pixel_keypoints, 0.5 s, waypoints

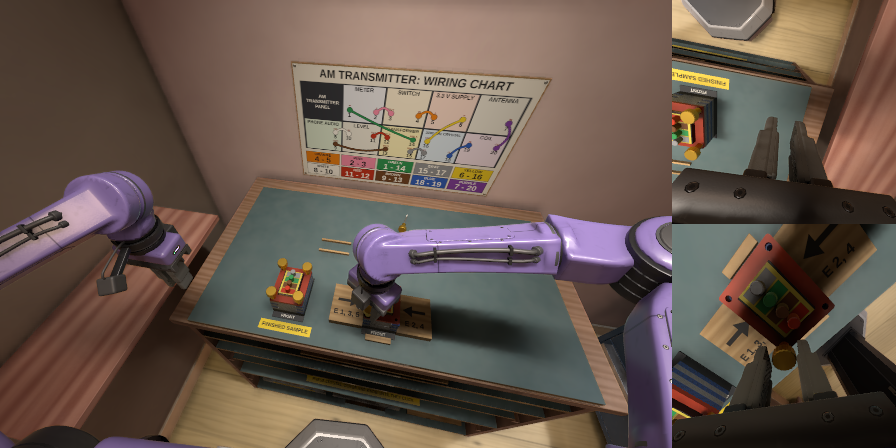R 72 184 580, 0 67 74, 68 54 -49, 30. L -310 108 523, 0 67 74, -98 -14 13, 17. Base. Head 5 48. Camera 662, 0 -67 -74

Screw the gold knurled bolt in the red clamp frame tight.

R538582499522633463540615536 L311524500335578500351582500 B500500500
